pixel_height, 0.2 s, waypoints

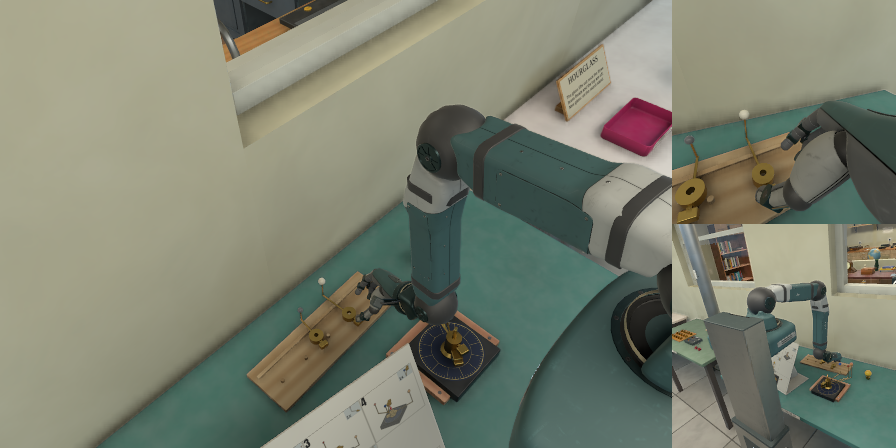R 17 992 666, -57 82 -1, -1 1 100, 34, tips 15 13 124, 15 81 125, 6 43 74. Base. Camera 1062, -3 74 67, 100 3 0

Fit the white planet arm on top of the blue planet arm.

R355301067501500502500t500499500i500501500m500500500 B500500500
